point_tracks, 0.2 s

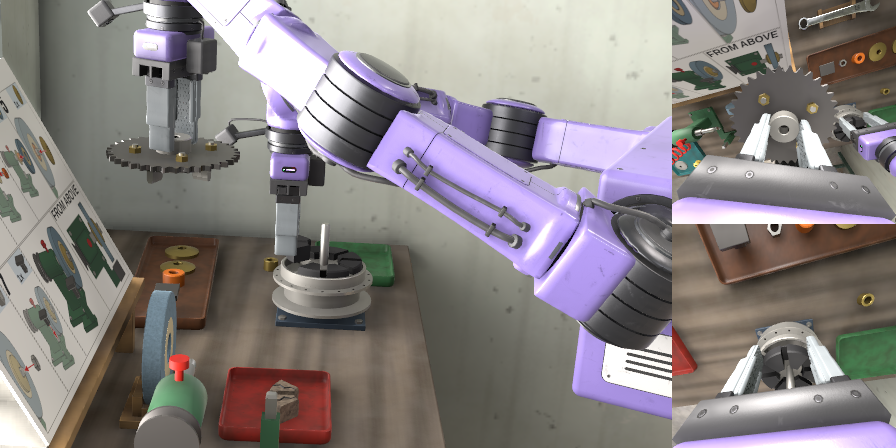R -66 18 1512, -6 95 30, 1 -30 95, 62. L -185 -101 1279, -6 95 30, 43 -25 87, 38. Camera 585, 6 -95 -30
0: (290.3, 150.3, 1.476)
1: (284.9, 246.4, 1.473)
2: (287.8, 227.5, 1.551)
10: (174.2, 29.4, 1.242)
11: (186.7, 130.2, 1.304)
12: (158.4, 139.7, 1.253)

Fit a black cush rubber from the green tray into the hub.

0: (290.7, 159.3, 1.480)
1: (285.2, 254.2, 1.480)
2: (287.9, 236.6, 1.551)
10: (175.6, 26.4, 1.241)
11: (185.4, 128.2, 1.298)
12: (162.3, 135.9, 1.257)
